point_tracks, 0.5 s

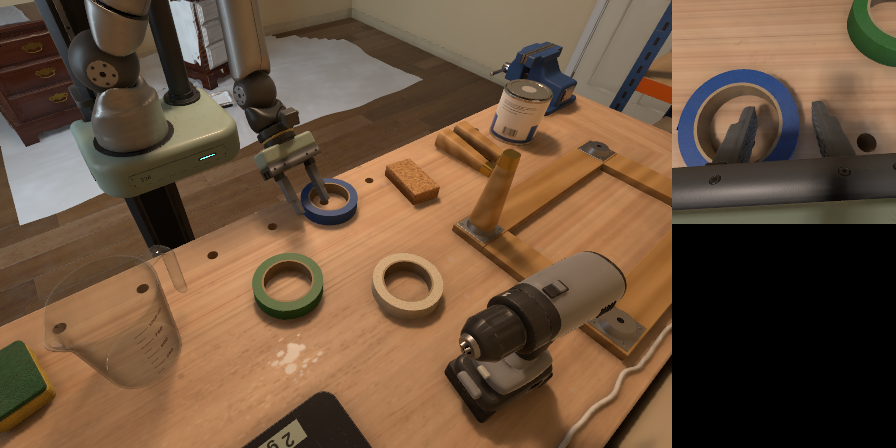R -47 -42 721, 45 88 14, -75 46 -48, 49. Camera 519, 3 -70 -71
0: (280.7, 142.9, 0.705)
1: (324.2, 193.1, 0.738)
2: (295.6, 208.7, 0.705)

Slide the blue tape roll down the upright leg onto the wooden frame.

0: (281.6, 148.4, 0.710)
1: (325.0, 197.8, 0.743)
2: (296.6, 213.6, 0.710)
